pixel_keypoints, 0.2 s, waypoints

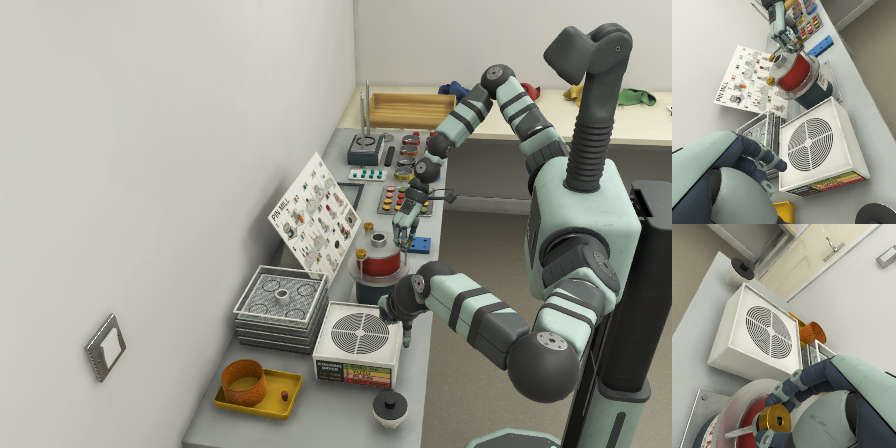R 194 50 1557, 5 83 55, -69 43 -58, 18, tips 11 23 104, 20 51 106, 5 55 105, -9 34 50. L 127 215 1161, 5 83 55, 31 51 -80, 41, tips 13 -2 104, 12 -76 106, 5 -37 63, -8 -34 56. Base. Camera 1118, -5 -83 -55

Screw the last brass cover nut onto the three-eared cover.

R569471500573526494564527508t505519493i498490497m500491496r500500499 L562588500566670502555643498t500500500i500501500m500500500r500500499 B500501500
